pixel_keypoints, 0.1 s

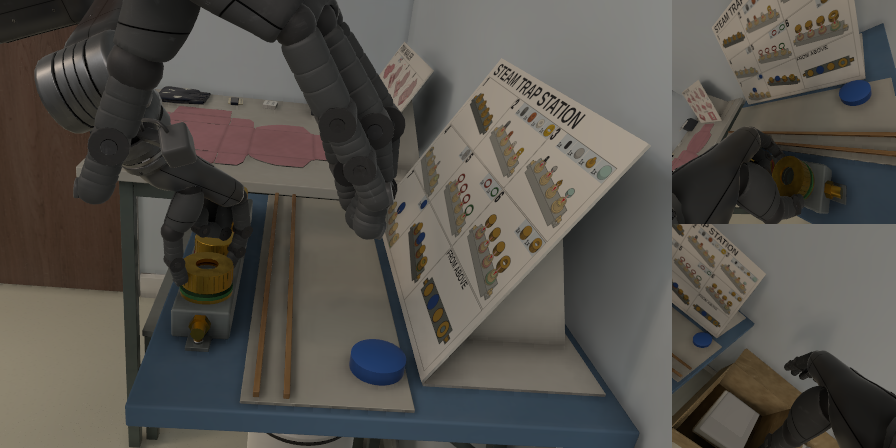R -48 -17 279, -11 90 41, 99 5 16, 96, tips 15 -12 123, 21 106 124, 4 106 125, -13 107 122, -28 104 102. L -137 42 650, -12 90 41, -72 21 -66, 31, tips 18 -15 124, 15 -76 125, 6 -44 63, -10 -43 56, -22 -42 51. Base. Camera 386, 11 -91 -41

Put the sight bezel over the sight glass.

R408083500262430500519454500 L373400499352560518386559481t499484497i502519496m500500500r500501500l501500500 B500500500
